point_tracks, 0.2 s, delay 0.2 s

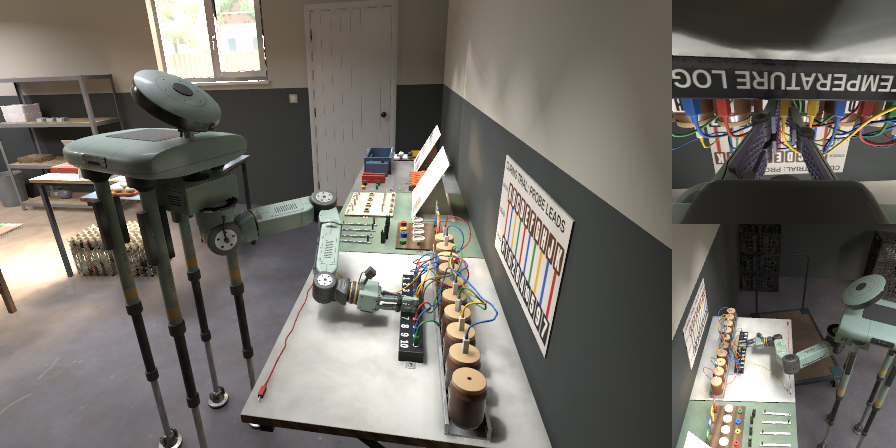R 209 219 1092, 99 16 -6, 12 -36 93, 11. Base. Camera 1501, -3 -93 -38
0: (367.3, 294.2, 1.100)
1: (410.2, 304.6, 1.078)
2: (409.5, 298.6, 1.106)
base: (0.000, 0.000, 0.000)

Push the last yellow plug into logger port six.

0: (367.2, 293.6, 1.100)
1: (410.3, 305.2, 1.071)
2: (409.3, 296.2, 1.113)
